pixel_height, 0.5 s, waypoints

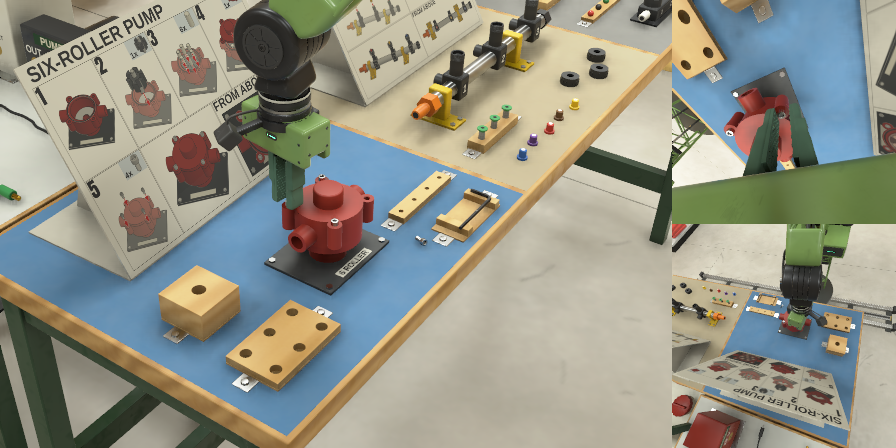R -56 709 1017, 0 100 0, -73 0 69, 16. Camera 795, 1 59 81, 100 -1 0

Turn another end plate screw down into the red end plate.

R293203085501500500499
